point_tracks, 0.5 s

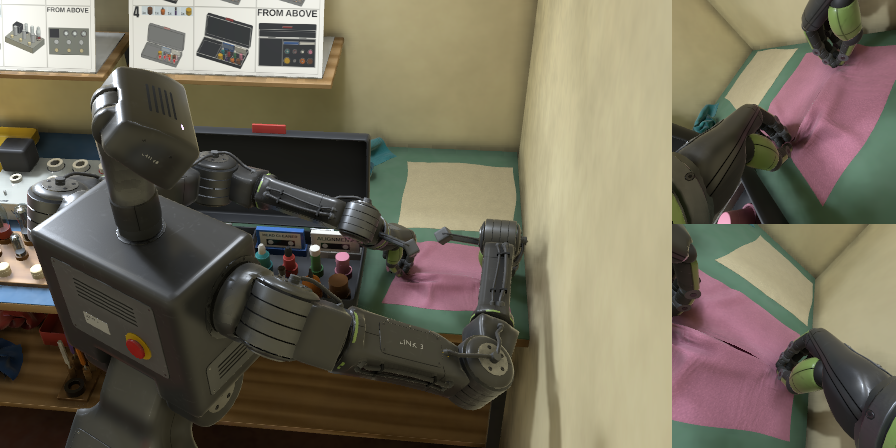R 304 107 1622, 4 77 64, 24 -63 74, 0, tips 16 46 120, 21 55 124, 4 55 123, -13 54 122, -27 56 109. L 128 95 1647, 5 76 64, -61 53 -58, 0, tips 16 -44 121, 21 -60 124, 4 -58 124, -13 -57 121, -28 -59 109. Base. Camera 1953, -4 -77 -63
0: (492.9, 230.9, 1.545)
1: (487.4, 280.1, 1.615)
2: (488.5, 273.2, 1.630)
3: (0.016, 0.046, 0.120)
4: (0.021, 0.055, 0.124)
5: (0.004, 0.055, 0.123)
6: (-0.013, 0.054, 0.122)
7: (-0.027, 0.056, 0.109)
10: (398.2, 224.7, 1.570)
11: (395.7, 272.9, 1.641)
12: (401.3, 267.2, 1.653)
13: (0.016, -0.044, 0.121)
14: (0.021, -0.060, 0.124)
15: (0.004, -0.058, 0.124)
16: (-0.013, -0.057, 0.121)
17: (-0.028, -0.059, 0.109)
base: (0.000, 0.000, 0.000)

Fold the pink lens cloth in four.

0: (493.1, 231.0, 1.546)
1: (487.5, 280.2, 1.616)
2: (488.6, 273.3, 1.630)
3: (0.015, 0.042, 0.124)
4: (0.021, 0.054, 0.125)
5: (0.004, 0.051, 0.125)
6: (-0.013, 0.047, 0.121)
7: (-0.028, 0.049, 0.109)
10: (398.5, 224.8, 1.570)
11: (395.9, 273.0, 1.641)
12: (401.5, 267.4, 1.653)
13: (0.017, -0.051, 0.119)
14: (0.021, -0.052, 0.123)
15: (0.004, -0.055, 0.123)
16: (-0.013, -0.055, 0.121)
17: (-0.028, -0.057, 0.109)
